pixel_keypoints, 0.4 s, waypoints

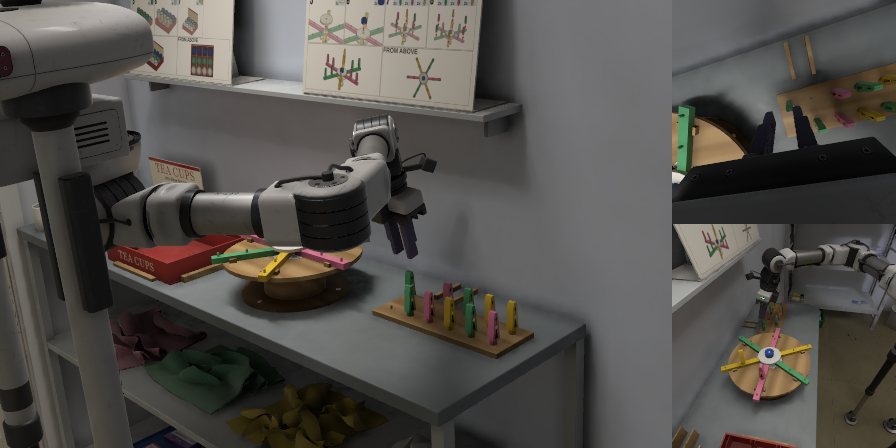R 122 44 1565, 25 86 45, 65 20 -73, 26. Base. Camera 642, -7 -95 -31

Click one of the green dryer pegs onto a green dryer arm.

R557490508562571507581579508 B500500500
